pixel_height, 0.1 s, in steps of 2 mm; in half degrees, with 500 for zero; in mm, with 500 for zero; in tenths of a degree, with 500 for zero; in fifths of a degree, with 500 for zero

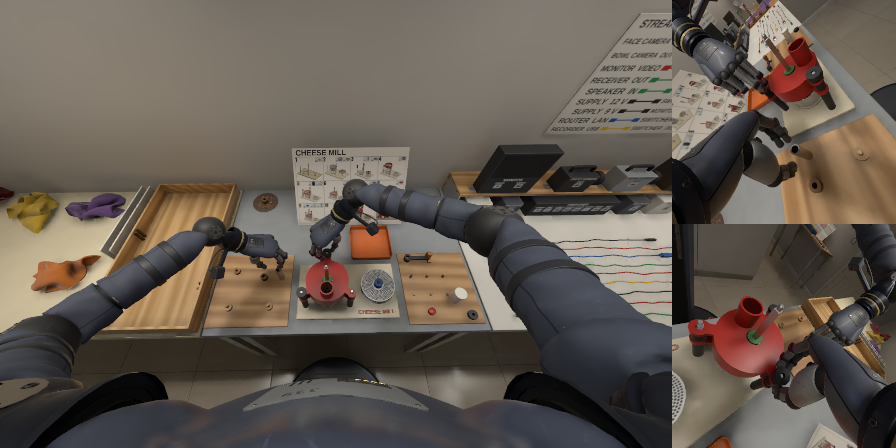R -27 637 349, 0 100 1, -85 1 -53, 23, tips 14 28 124, 24 66 125, 7 66 125, -10 40 65, -21 39 59. L -201 663 318, 0 100 0, -98 0 -18, 29, tips 15 -24 124, 24 -69 125, 7 -69 125, -10 -40 66, -21 -39 60. Base. Head 0 54. Camera 1625, 0 81 58, 100 0 0

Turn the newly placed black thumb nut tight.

R327251494500546501484t503517495i499492498m499492497r500500497l501500498 L271264481500500500501t500500500i500500500m500500500r500500501l501500500 B500500500
